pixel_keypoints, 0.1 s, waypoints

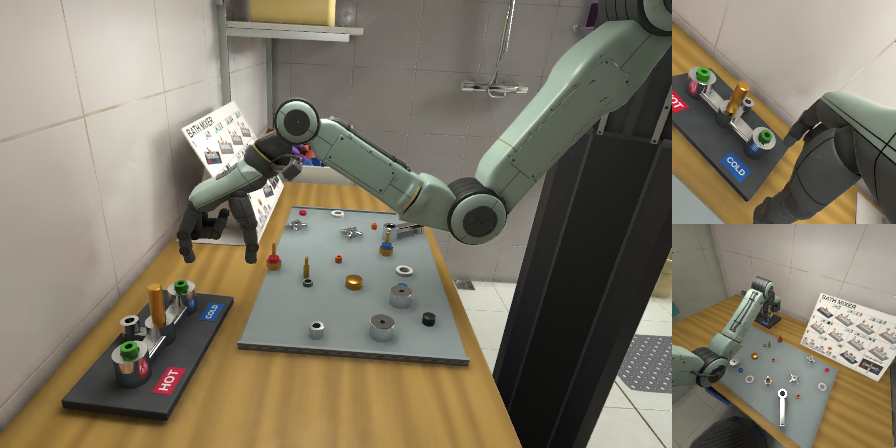R -202 51 712, -9 93 37, -98 -2 -19, 57, tips 20 2 150, 20 103 150, 8 52 89, -14 48 80. Base. Camera 456, 5 -91 -41

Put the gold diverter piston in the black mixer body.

R406434529424532525387531531t500508499i500486500m500500500r500500500 B500500500
